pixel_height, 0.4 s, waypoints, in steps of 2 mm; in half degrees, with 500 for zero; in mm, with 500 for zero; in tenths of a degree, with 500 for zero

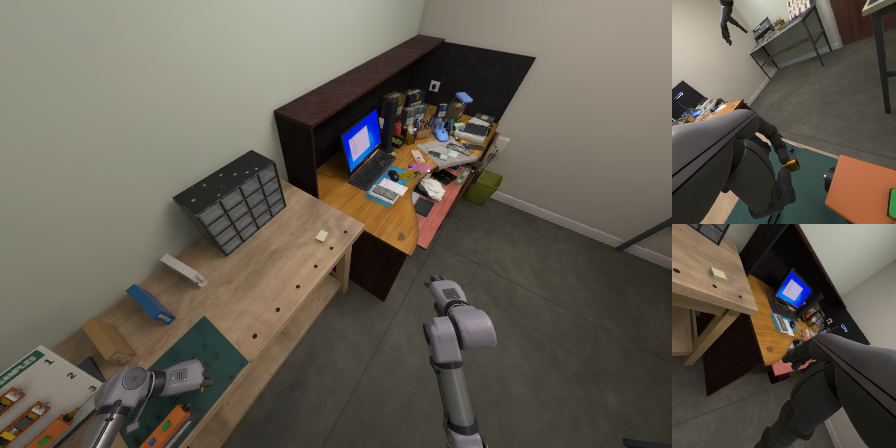R 309 696 240, 21 97 10, -7 -9 99, 96, tips 15 -12 123, 26 105 124, 5 106 125, -16 106 122, -40 102 103. L -416 867 38, 4 100 2, -95 4 -31, 0, tips 16 -36 108, 22 -54 110, 5 -45 63, -12 -42 56, -28 -39 51. Base. Camera 1804, 0 79 62, 100 0 0

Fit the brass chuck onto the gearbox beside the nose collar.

R434300554t500500500i500500500r500500500 L198394471498563499501t503484491i499515488m500500500r500500500l500500500 B500500501
